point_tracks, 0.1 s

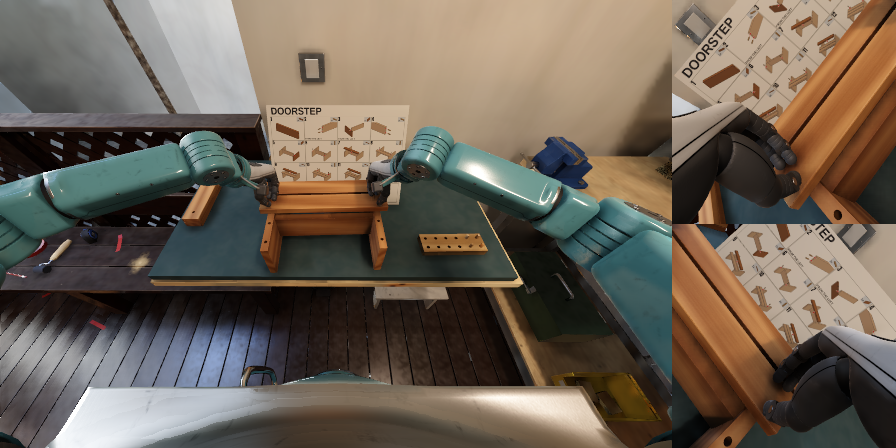R 108 -72 591, -1 62 78, -29 -75 59, 22, tips 14 29 124, 21 67 125, 4 67 125. L -172 -63 587, 1 62 78, -23 76 -61, 10, tips 14 -36 122, 21 -58 123, 5 -63 123. Base. Head 0 52. Camera 582, 0 -63 -78
0: (384.0, 157.1, 0.497)
1: (379.1, 201.4, 0.579)
2: (372.7, 190.5, 0.604)
3: (0.014, 0.029, 0.124)
4: (0.021, 0.067, 0.125)
5: (0.004, 0.067, 0.125)
10: (256.4, 160.5, 0.493)
11: (266.8, 203.1, 0.578)
12: (271.5, 195.2, 0.596)
13: (0.014, -0.036, 0.122)
14: (0.021, -0.058, 0.123)
15: (0.005, -0.063, 0.123)
base: (0.000, 0.000, 0.000)
head: (-0.002, 0.899)

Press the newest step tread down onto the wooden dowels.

0: (384.3, 155.2, 0.496)
1: (381.1, 202.5, 0.571)
2: (371.9, 186.9, 0.608)
3: (0.016, 0.017, 0.125)
4: (0.021, 0.072, 0.126)
5: (0.005, 0.075, 0.125)
10: (255.4, 157.4, 0.490)
11: (262.9, 205.6, 0.564)
12: (273.1, 188.5, 0.603)
13: (0.017, -0.014, 0.125)
14: (0.021, -0.077, 0.126)
15: (0.004, -0.075, 0.126)
head: (0.000, 0.897)
